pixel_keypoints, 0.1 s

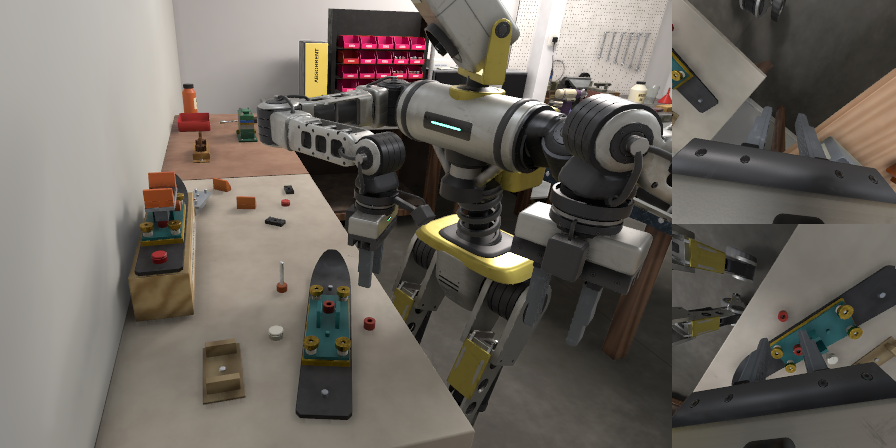R 58 83 775, -4 91 42, -40 37 -84, 40. L 238 107 495, -3 90 43, 72 32 -61, 34. Base. Camera 514, 3 -91 -42

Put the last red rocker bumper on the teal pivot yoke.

R537475501538559500526584500 L744497501741662500690629501 B500500521
